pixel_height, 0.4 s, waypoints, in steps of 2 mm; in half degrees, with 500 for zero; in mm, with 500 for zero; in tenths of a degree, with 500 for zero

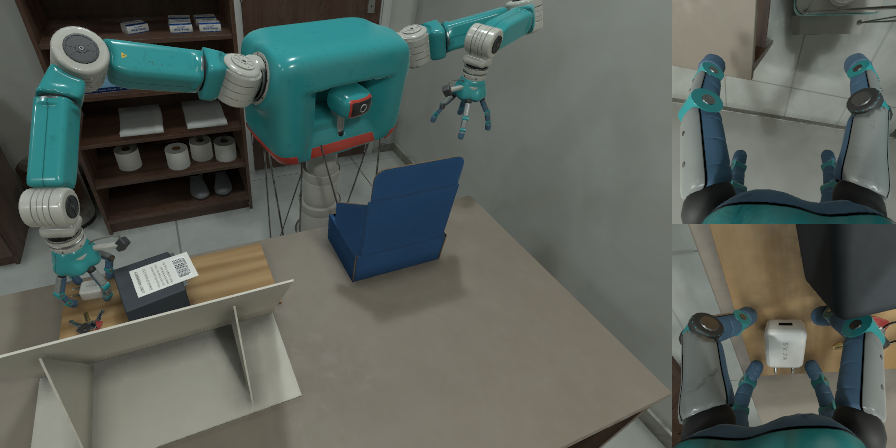R -466 687 559, 1 100 0, -47 0 -88, 70, tips 0 -42 123, 42 0 123, 0 41 123, -42 0 123. L 372 505 1033, 0 100 0, -98 0 21, 126, tips 0 73 123, 72 0 123, 0 -73 123, -73 0 123. Base. Camera 1531, 4 65 76, 100 -6 0

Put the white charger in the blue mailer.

R091287422500500500490t500505500i495500500m500495500r505500500 L460122513t500500500i500500500m500499500r500500500 B500500500
